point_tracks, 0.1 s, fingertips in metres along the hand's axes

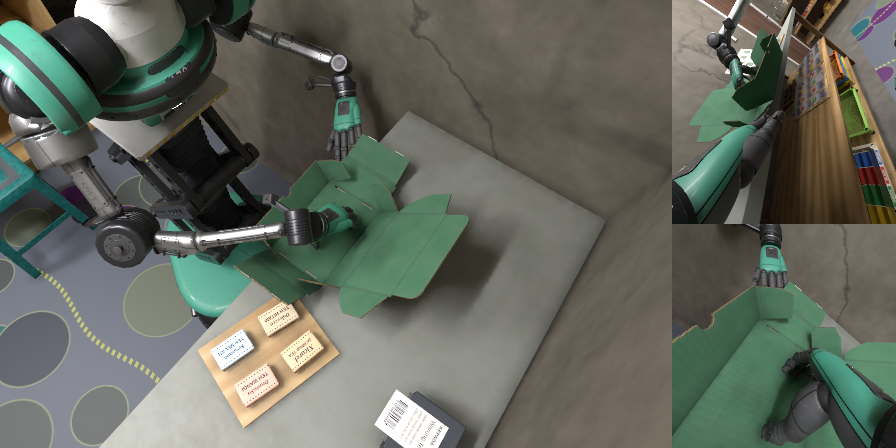R -17 20 1056, 0 47 88, 65 -67 36, 78, tips 16 0 124, 21 92 125, 4 93 125, -12 94 122, -28 95 107. L 44 -221 1239, 32 66 68, 20 -75 63, 29, tips 55 -104 74, 27 -144 97, 6 -152 104, -17 -142 102, -39 -121 88. Base. Camera 1755, 1 -48 -88
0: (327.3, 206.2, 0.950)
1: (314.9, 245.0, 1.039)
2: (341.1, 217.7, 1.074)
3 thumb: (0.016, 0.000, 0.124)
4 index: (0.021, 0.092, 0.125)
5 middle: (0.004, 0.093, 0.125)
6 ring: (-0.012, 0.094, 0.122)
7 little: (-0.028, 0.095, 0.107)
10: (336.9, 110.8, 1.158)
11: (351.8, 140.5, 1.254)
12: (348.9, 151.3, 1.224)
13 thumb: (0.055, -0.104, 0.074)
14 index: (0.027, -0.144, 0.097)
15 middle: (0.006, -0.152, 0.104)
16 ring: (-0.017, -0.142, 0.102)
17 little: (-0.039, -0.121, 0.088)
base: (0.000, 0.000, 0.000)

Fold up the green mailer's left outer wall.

0: (326.3, 210.8, 0.961)
1: (314.5, 247.8, 1.051)
2: (339.5, 221.5, 1.084)
3 thumb: (0.015, 0.003, 0.125)
4 index: (0.021, 0.091, 0.126)
5 middle: (0.004, 0.092, 0.125)
10: (347.8, 114.2, 1.141)
11: (361.5, 143.9, 1.239)
12: (358.8, 155.1, 1.208)
15 middle: (0.004, -0.154, 0.102)
16 ring: (-0.017, -0.145, 0.098)
17 little: (-0.040, -0.123, 0.085)
